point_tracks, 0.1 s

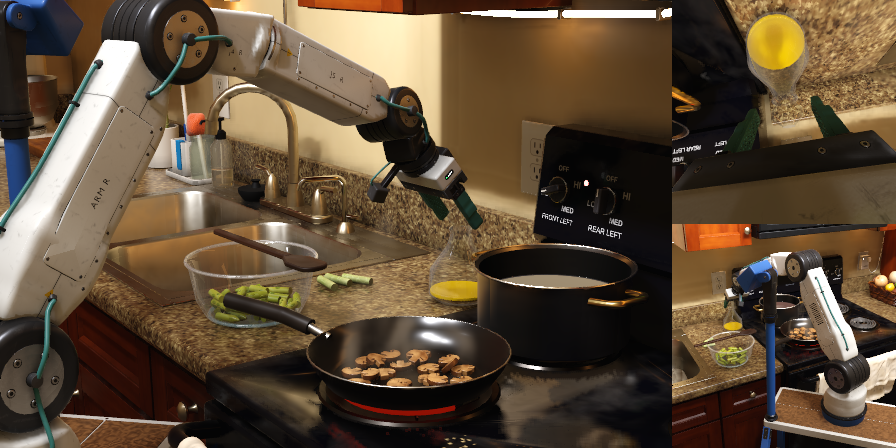R 195 -13 1796, 52 67 52, -57 -18 80, 72. Camera 559, -2 -97 -24
0: (420.6, 162.1, 1.733)
1: (475.8, 219.8, 1.759)
2: (438.2, 209.6, 1.832)

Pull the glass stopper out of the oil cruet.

0: (424.4, 163.1, 1.738)
1: (479.6, 220.4, 1.764)
2: (441.9, 210.1, 1.838)
